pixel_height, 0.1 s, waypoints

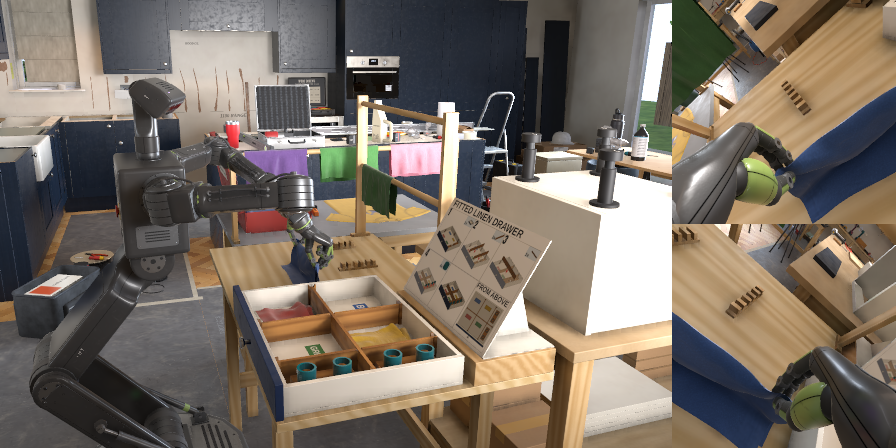R -56 627 1699, -7 100 -2, 94 7 34, 0, tips 15 41 123, 23 54 125, 6 56 125, -10 43 56, -22 42 51. L -131 628 1913, -7 100 -2, -96 -8 -28, 0, tips 16 -43 123, 24 -55 125, 6 -54 124, -10 -43 56, -22 -42 51. Base. Camera 717, 0 28 96, 100 0 0

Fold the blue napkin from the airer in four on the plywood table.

R320267078499500503500t501512495i499493497m499493497r500500500l500499501 L300245076499500503501t500488495i498506498m500504498r500500500l501501501 B500500500
